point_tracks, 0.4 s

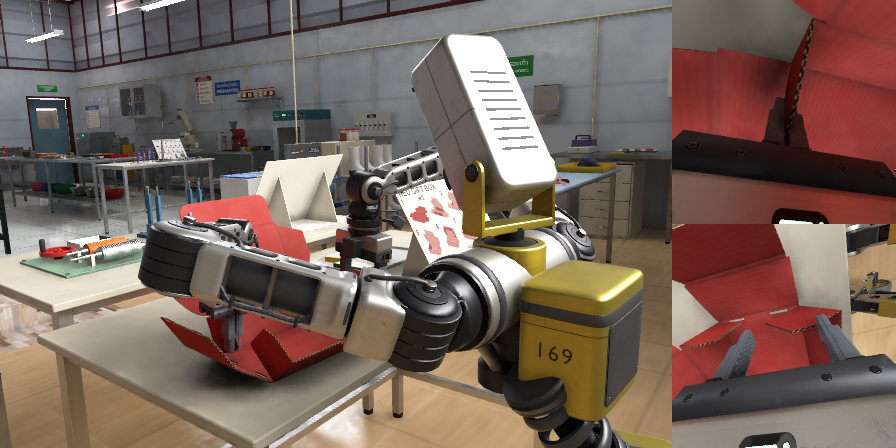R 51 133 1113, -3 97 23, 71 18 -68, 76. L -192 223 1016, -5 97 25, 69 -15 71, 2. Base. Camera 432, -3 -98 -18
0: (362.8, 231.2, 1.085)
1: (343.4, 282.6, 1.146)
2: (378.4, 295.1, 1.081)
10: (231.6, 282.5, 0.985)
11: (236.3, 341.6, 1.024)
12: (226.2, 345.3, 1.008)
base: (0.000, 0.000, 0.000)

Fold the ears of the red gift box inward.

0: (353.3, 231.0, 1.100)
1: (330.6, 276.8, 1.170)
2: (362.9, 294.2, 1.107)
10: (230.0, 289.4, 0.990)
11: (236.1, 349.0, 1.024)
12: (227.2, 352.5, 1.010)
